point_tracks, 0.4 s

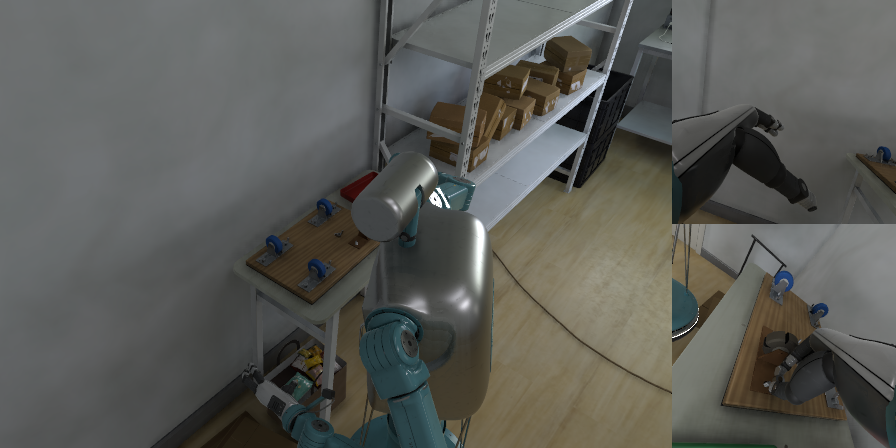R 141 -17 2015, -1 78 63, -88 30 -37, 4, tips 15 33 124, 16 59 125, 7 44 66. L -156 374 1374, -12 -19 98, 91 37 18, 96, tips 15 12 123, 21 -106 124, 4 -106 125. Base. Camera 1316, 0 -78 -63
0: (375.8, 191.3, 1.940)
1: (376.9, 217.4, 2.020)
2: (371.2, 219.4, 2.011)
3: (0.015, 0.033, 0.124)
4: (0.016, 0.059, 0.125)
5: (0.007, 0.044, 0.066)
10: (271.8, 399.6, 1.257)
11: (293.3, 382.9, 1.384)
12: (249.2, 367.8, 1.363)
13: (0.015, 0.012, 0.123)
14: (0.021, -0.106, 0.124)
15: (0.004, -0.106, 0.125)
base: (0.000, 0.000, 0.000)

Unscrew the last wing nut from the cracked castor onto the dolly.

0: (372.0, 189.5, 1.948)
1: (373.0, 215.9, 2.027)
2: (368.0, 217.2, 2.020)
3: (0.016, 0.037, 0.123)
4: (0.017, 0.056, 0.124)
